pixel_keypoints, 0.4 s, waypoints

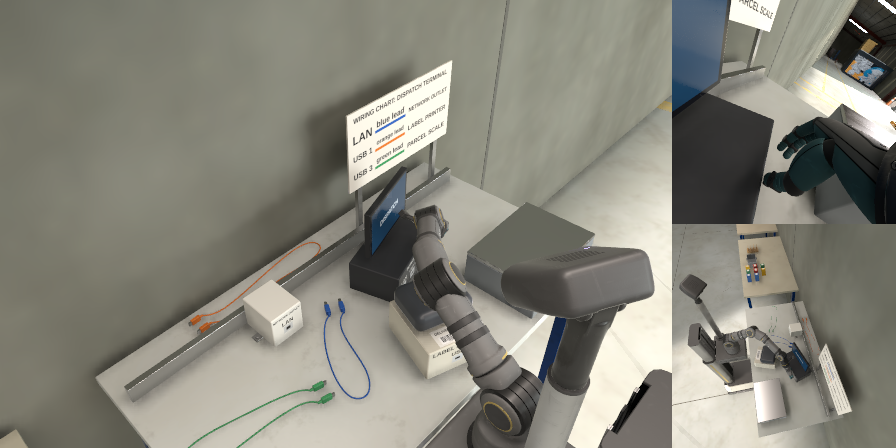R 272 45 1684, -15 60 78, 72 -47 51, 32, tips 13 18 104, 18 64 105, 4 62 105. Base. Camera 1219, -4 -77 -64

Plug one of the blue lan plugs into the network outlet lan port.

R591467453567516448582506453t500498500i500499500m500502500 B500500500
